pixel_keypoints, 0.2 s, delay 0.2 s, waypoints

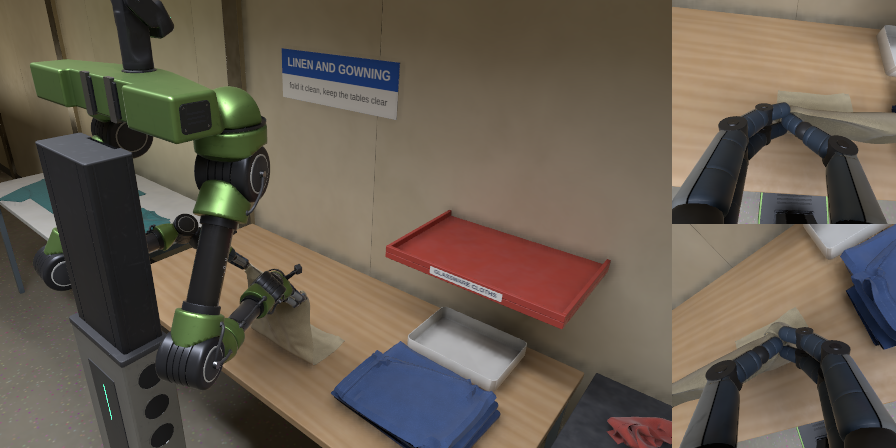R -110 218 1500, 45 42 79, 51 61 -61, 0, tips 0 -10 143, 12 3 146, -12 1 146. L -299 129 1632, 45 42 79, 75 30 -59, 0, tips 0 6 143, 12 -2 145, -12 -2 145. Base. Camera 1107, 1 -90 -43

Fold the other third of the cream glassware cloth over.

R449589520468601521472611518t500524486i500481489m500480488 L395535521419558520415555519t500478487i500519489m500516490 B500500500
